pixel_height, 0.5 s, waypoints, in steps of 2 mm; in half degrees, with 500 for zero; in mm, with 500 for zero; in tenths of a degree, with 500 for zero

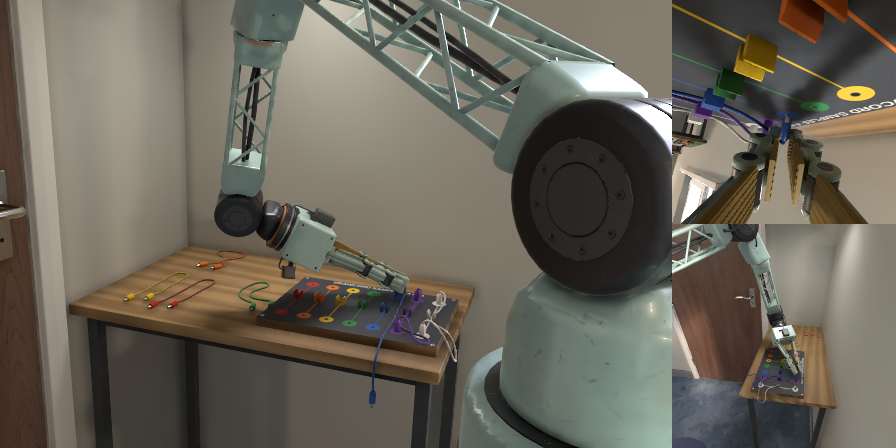R 129 429 1211, 88 45 17, -19 0 98, 10. Base. Camera 1284, 1 25 97, 100 -3 0

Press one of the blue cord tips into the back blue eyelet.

R389280427500500501490 B500500500
